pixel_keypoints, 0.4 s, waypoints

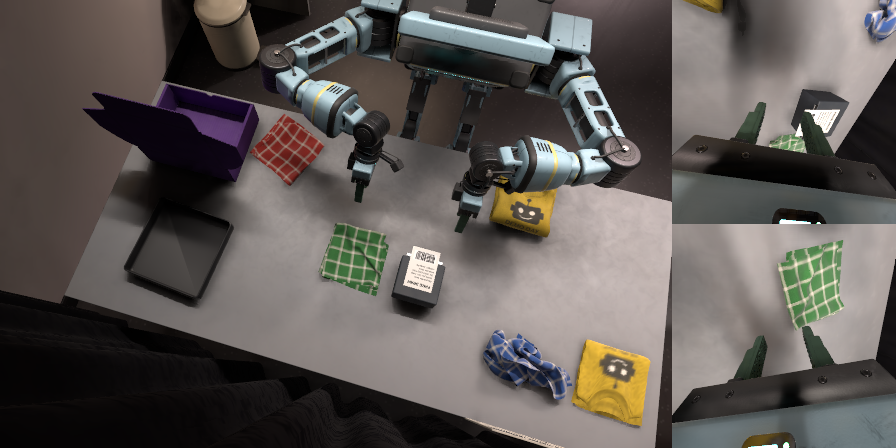R 69 -91 1295, -8 66 75, -27 71 -65, 50. L 331 -10 1255, -8 65 75, -27 71 -65, 50. Base. Camera 2142, -4 -30 -95

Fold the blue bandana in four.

R530399500 L636445500 B521555500
